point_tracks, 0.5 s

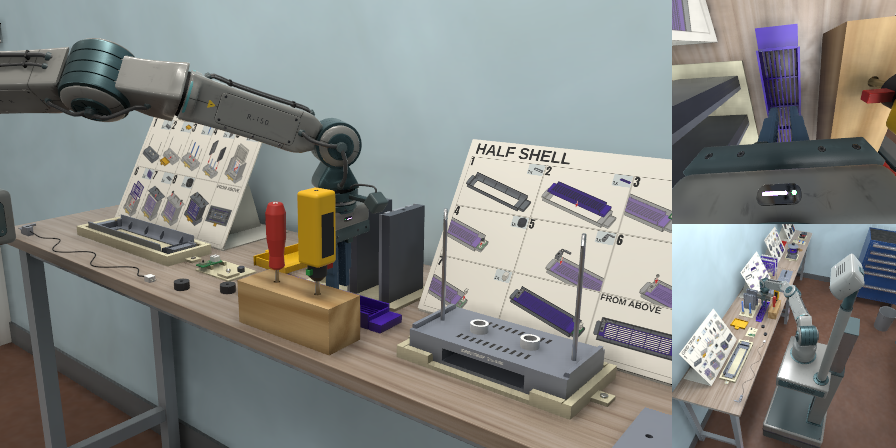R 3 91 1142, 2 96 27, -65 22 -73, 16. Base. Camera 442, -1 -96 -26
0: (335.2, 207.2, 1.109)
1: (343.9, 275.9, 1.155)
2: (329.5, 282.1, 1.129)
base: (0.000, 0.000, 0.000)

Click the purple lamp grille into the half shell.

0: (336.2, 214.0, 1.112)
1: (344.9, 282.3, 1.157)
2: (330.5, 288.6, 1.131)
